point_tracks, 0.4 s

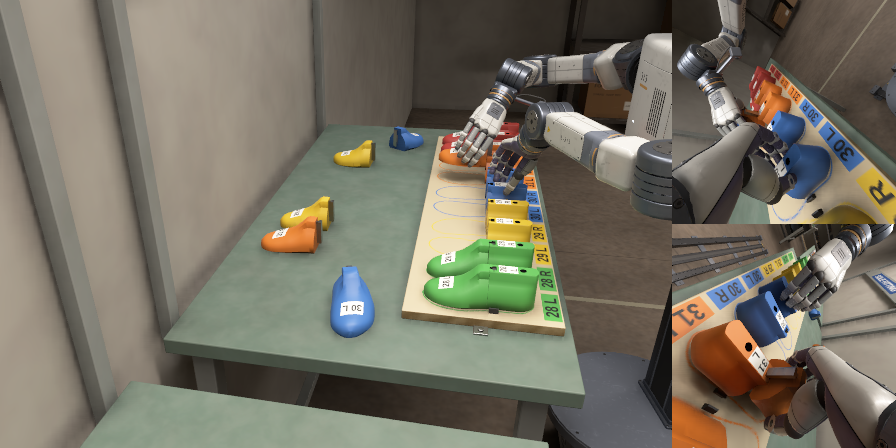R 340 -174 1482, -45 72 52, -28 44 -85, 68, tips 15 6 125, 22 90 125, 4 89 125, -12 82 122, -28 83 109. L 380 -83 1302, -33 79 52, -26 45 -85, 21, tips 16 -31 124, 22 -66 125, 4 -66 125, -12 -63 121, -28 -65 109. Base. Camera 585, -2 -89 -45
0: (498.5, 114.7, 1.419)
1: (471.6, 147.9, 1.520)
2: (468.7, 159.9, 1.445)
3: (0.015, 0.006, 0.125)
4: (0.022, 0.090, 0.125)
5: (0.004, 0.089, 0.125)
6: (-0.012, 0.082, 0.122)
7: (-0.028, 0.083, 0.109)
10: (534.2, 138.9, 1.240)
11: (506.5, 189.3, 1.285)
12: (506.8, 181.9, 1.320)
13: (0.016, -0.031, 0.124)
14: (0.022, -0.066, 0.125)
15: (0.004, -0.066, 0.125)
16: (-0.012, -0.063, 0.121)
17: (-0.028, -0.065, 0.109)
base: (0.000, 0.000, 0.000)

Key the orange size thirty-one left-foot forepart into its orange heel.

0: (497.2, 127.1, 1.433)
1: (470.1, 160.5, 1.526)
2: (468.7, 171.0, 1.463)
3: (0.017, 0.050, 0.115)
4: (0.020, 0.063, 0.123)
5: (0.004, 0.073, 0.122)
7: (-0.028, 0.084, 0.109)
10: (534.4, 138.4, 1.239)
11: (506.8, 187.5, 1.291)
12: (506.9, 182.8, 1.313)
13: (0.017, -0.065, 0.108)
14: (0.021, -0.044, 0.117)
15: (0.004, -0.054, 0.119)
16: (-0.012, -0.058, 0.119)
